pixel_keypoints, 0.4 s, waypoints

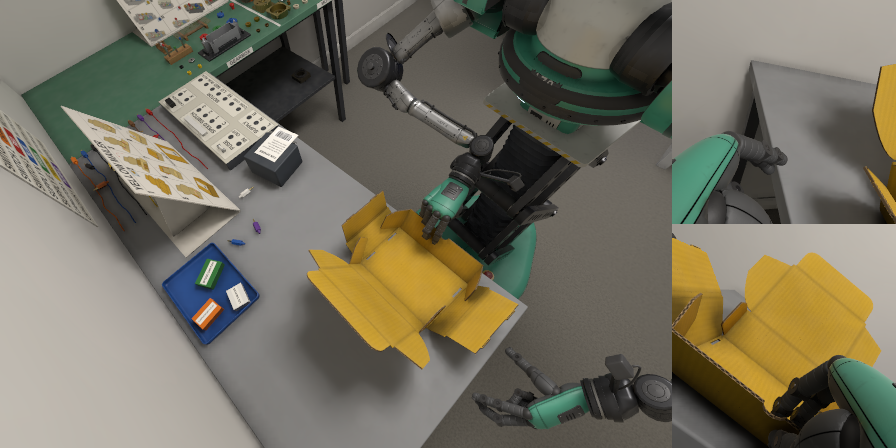R 237 29 782, -19 76 62, -63 39 -67, 0, tips 15 44 123, 24 57 125, 3 55 124, -10 43 56, -22 42 51. L 307 292 619, -50 -17 85, 66 -71 25, 96, tips 15 9 124, 24 -102 126, 6 -102 126, -10 -40 66, -21 -39 59. Base. Camera 1559, -12 -48 -87

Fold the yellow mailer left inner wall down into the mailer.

R617457498598515499594519499t503530483i497485494m501487493r500500500l501499501 L685773533645673521608738530t500500500i500499500r500500500l500500500 B500500500
